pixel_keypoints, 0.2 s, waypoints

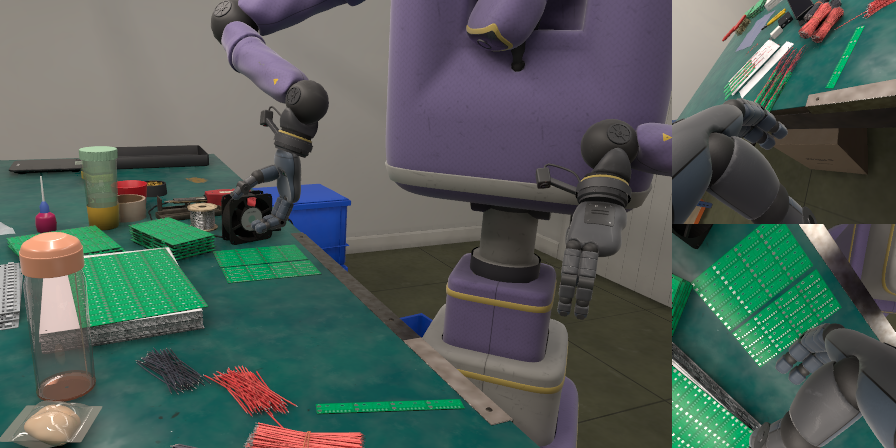R -144 -25 974, -74 61 -26, 44 74 51, 55, tips 17 4 106, 26 75 107, 7 75 107. L 307 86 745, -3 96 28, 39 -25 89, 83, tips 17 11 104, 26 -92 107, 7 -92 107. Camera 1135, 3 -96 -28

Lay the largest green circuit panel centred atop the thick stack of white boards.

done
